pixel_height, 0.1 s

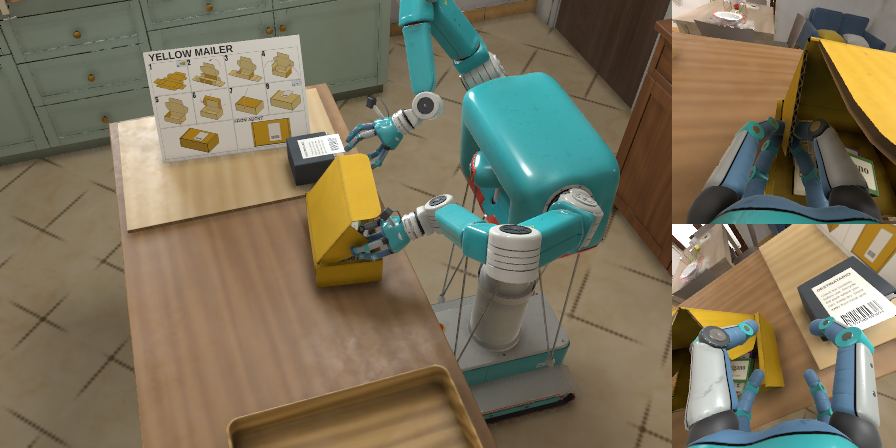R 31 1184 1337, -81 57 -15, 46 78 42, 75, tips 0 -44 123, 44 0 123, 0 44 123, -44 0 123. L 22 1210 1042, -91 39 -12, -39 -75 53, 3, tips 0 9 123, 5 0 121, 0 -7 123, -8 0 122. Base. Camera 1329, -1 73 68, 100 2 0

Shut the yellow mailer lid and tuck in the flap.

R353142174483511475501t500500500i500500500m500500500r500500500 L354247119501500501497t501471477i466498462m501539459r534498467 B500500500
